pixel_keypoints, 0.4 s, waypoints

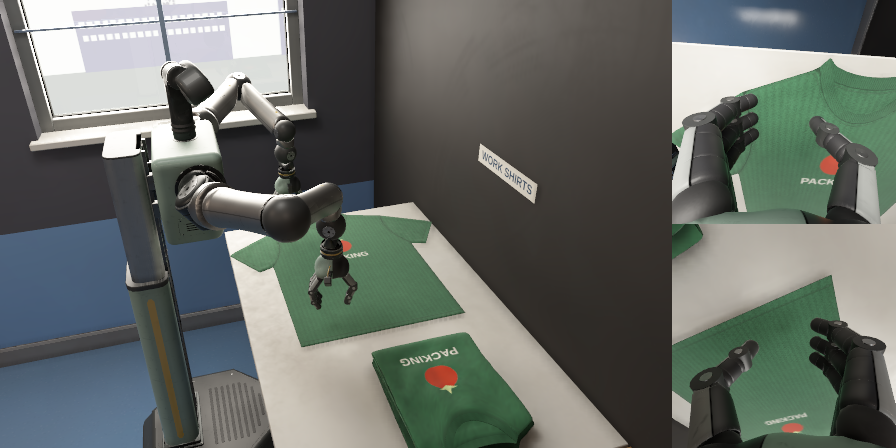R -8 207 1576, 2 87 49, -100 0 4, 60, tips 0 -39 145, 23 38 146, 0 38 146, -23 38 146. L -170 -44 2096, 2 87 50, 97 -15 22, 60, tips 0 39 145, 23 -38 147, 0 -38 147, -23 -38 147. Base. Camera 1874, -2 -87 -49

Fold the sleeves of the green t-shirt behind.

R496580509512630514482635504t500500500i500500500m500500500r500500500 L451443504465484504441489503t500500500i500500500m500500500r500500500 B500500500
